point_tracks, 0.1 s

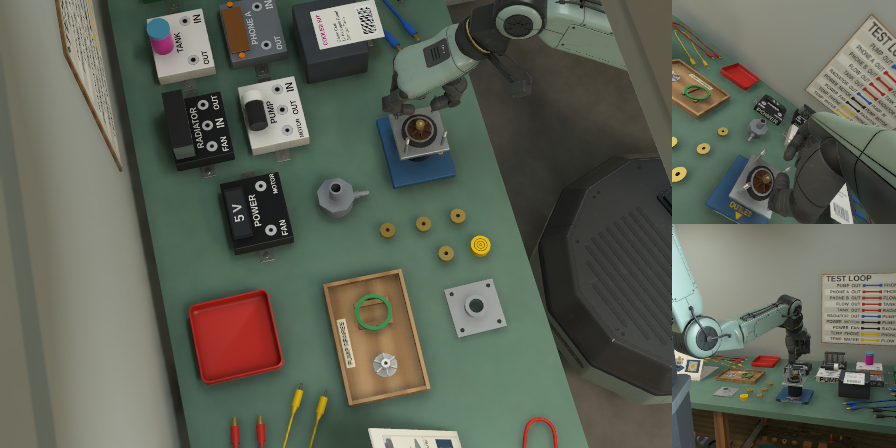R 135 -182 1609, -1 35 94, -98 16 -7, 11, tips 22 35 129, 23 78 131, 7 52 89, -14 49 80. Base. Camera 1591, 1 -35 -94
0: (427.4, 70.5, 1.497)
1: (429.9, 106.2, 1.610)
2: (410.6, 109.2, 1.608)
3: (0.022, 0.035, 0.129)
4: (0.023, 0.078, 0.131)
5: (0.007, 0.052, 0.089)
6: (-0.014, 0.049, 0.080)
base: (0.000, 0.000, 0.000)

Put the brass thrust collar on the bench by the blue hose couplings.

0: (427.0, 72.3, 1.502)
1: (429.5, 107.8, 1.615)
2: (410.3, 110.8, 1.613)
